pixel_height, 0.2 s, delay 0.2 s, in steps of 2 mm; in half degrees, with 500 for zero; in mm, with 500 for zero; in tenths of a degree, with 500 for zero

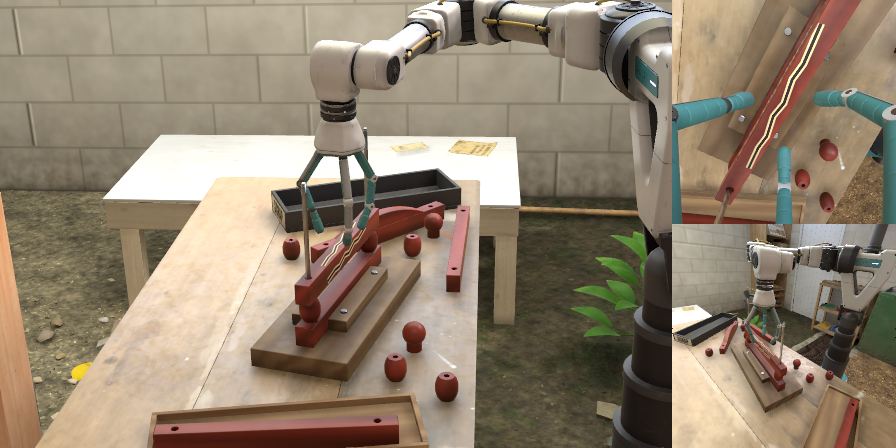R -15 720 1689, 0 100 0, 94 0 -35, 70, tips 0 -41 199, 36 20 200, -35 21 199. Base. Camera 1612, -1 39 92, 100 4 0

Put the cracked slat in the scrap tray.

R342241434500500500501t500500500i500500500m500500500 B500500500
